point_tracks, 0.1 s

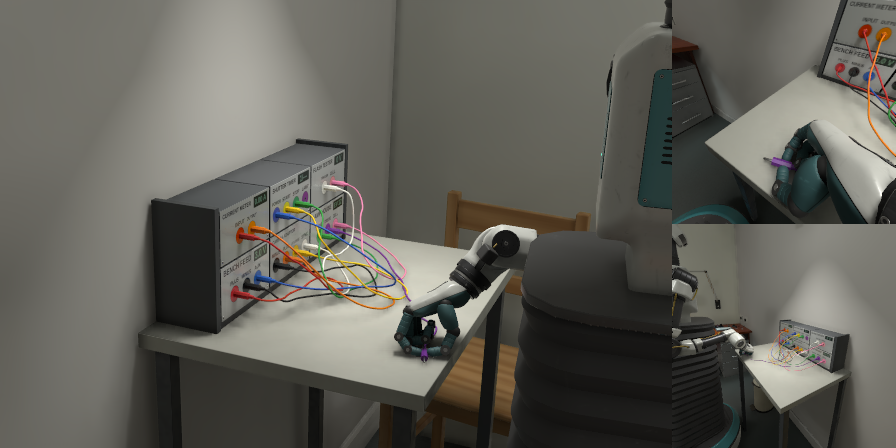R 142 221 1389, -11 97 -19, -99 -9 13, 0, tips 18 35 105, 19 57 107, 7 43 68, -10 40 60, -21 40 54. Base. Camera 621, 2 -95 -30
0: (428.7, 286.1, 1.413)
1: (428.4, 359.8, 1.388)
2: (416.1, 358.5, 1.391)
3: (0.018, 0.035, 0.105)
4: (0.019, 0.057, 0.107)
5: (0.007, 0.043, 0.068)
6: (-0.010, 0.040, 0.060)
7: (-0.021, 0.040, 0.054)
base: (0.000, 0.000, 0.000)

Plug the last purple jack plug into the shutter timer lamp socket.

0: (428.8, 287.1, 1.413)
1: (428.6, 360.7, 1.388)
2: (416.3, 359.4, 1.391)
3: (0.018, 0.042, 0.102)
4: (0.020, 0.050, 0.104)
5: (0.007, 0.043, 0.065)
6: (-0.010, 0.041, 0.057)
7: (-0.021, 0.041, 0.053)
